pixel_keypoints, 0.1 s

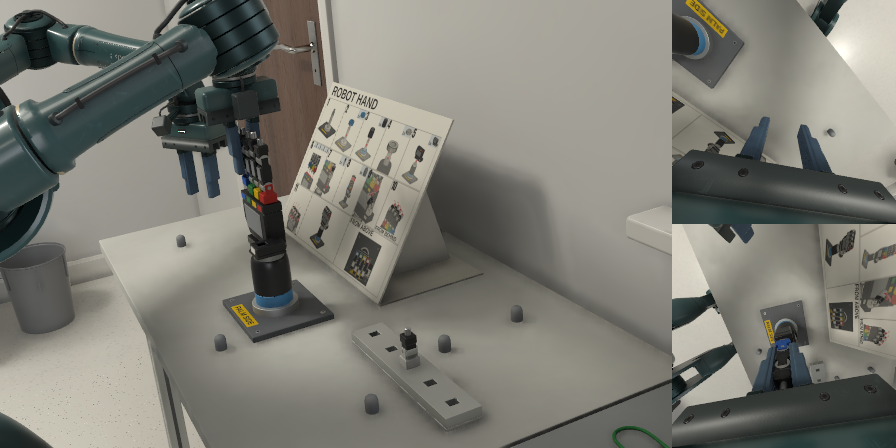R -131 -90 1212, 11 93 36, 90 -25 36, 16. L -227 -61 1387, 10 93 35, -81 -13 57, 40. Base. Camera 567, -10 -93 -36

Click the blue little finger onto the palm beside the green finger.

R398292501401414501420408499 L355343500
